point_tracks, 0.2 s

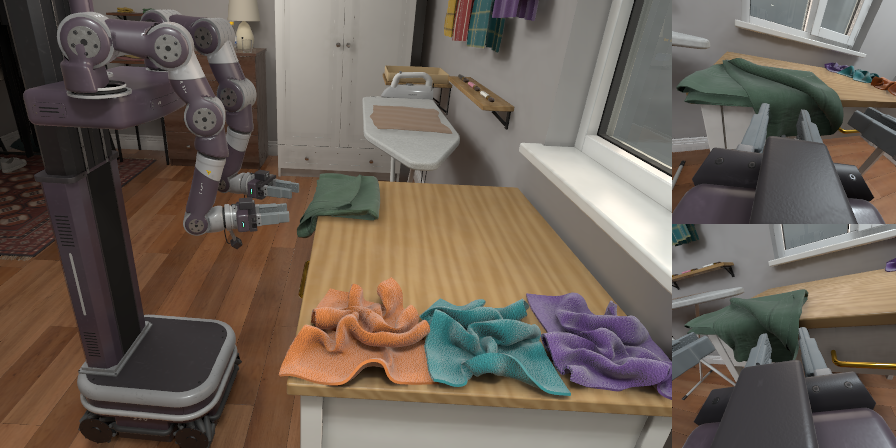R -140 -30 1244, 98 -9 19, 21 43 -88, 42. L -133 -99 1387, 94 16 -31, -35 39 -85, 42. Base. Camera 680, 3 -90 -43
0: (236.8, 215.7, 1.221)
1: (281.4, 207.3, 1.271)
2: (283.9, 216.7, 1.217)
10: (254.7, 184.1, 1.424)
11: (285.8, 193.0, 1.361)
12: (294.8, 186.1, 1.413)
base: (0.000, 0.000, 0.000)

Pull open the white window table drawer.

0: (233.2, 214.1, 1.221)
1: (278.0, 207.1, 1.272)
2: (280.3, 216.6, 1.218)
10: (251.5, 182.6, 1.423)
11: (282.6, 192.9, 1.362)
12: (291.6, 186.0, 1.414)
